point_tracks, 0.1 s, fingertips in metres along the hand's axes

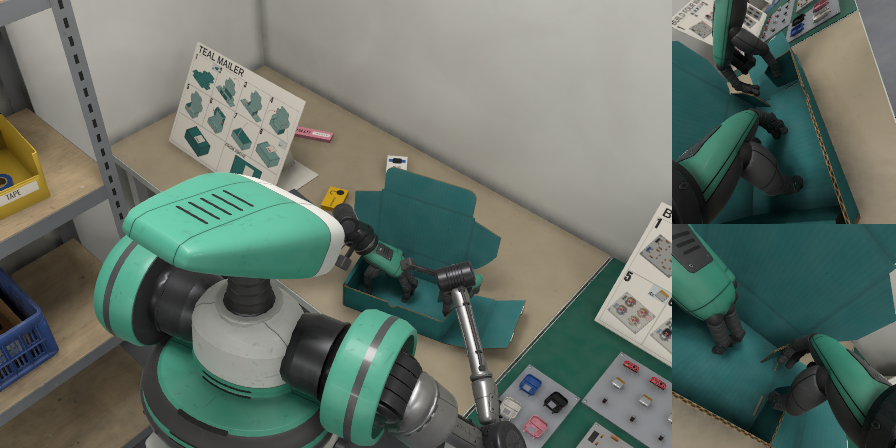R 254 171 1569, -1 72 70, 38 -64 67, 44, tips 15 17 124, 24 76 125, 6 76 125, -10 40 66, -21 39 59. L 118 157 1635, 0 71 70, -97 -16 17, 68, tips 15 -5 124, 24 -89 125, 6 -89 125, -10 -41 65, -21 -39 59. Base. Camera 1269, 0 -72 -70
0: (456.6, 263.6, 1.485)
1: (445.7, 310.9, 1.547)
2: (453.6, 290.1, 1.590)
3 thumb: (0.015, 0.017, 0.124)
4 index: (0.024, 0.076, 0.125)
5 middle: (0.006, 0.076, 0.125)
6 ring: (-0.010, 0.040, 0.066)
7 little: (-0.021, 0.039, 0.059)
10: (389.0, 255.5, 1.551)
11: (367.6, 287.5, 1.643)
12: (405.3, 294.4, 1.628)
13 thumb: (0.015, -0.005, 0.124)
14 index: (0.024, -0.089, 0.125)
15 middle: (0.006, -0.089, 0.125)
16 ring: (-0.010, -0.041, 0.065)
17 little: (-0.021, -0.039, 0.059)
base: (0.000, 0.000, 0.000)

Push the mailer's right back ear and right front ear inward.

0: (464.3, 265.8, 1.480)
1: (453.0, 313.2, 1.542)
2: (460.8, 292.3, 1.585)
10: (389.0, 255.8, 1.552)
11: (367.6, 287.8, 1.644)
12: (405.1, 294.7, 1.629)
14 index: (0.024, -0.088, 0.125)
15 middle: (0.006, -0.088, 0.125)
16 ring: (-0.010, -0.041, 0.064)
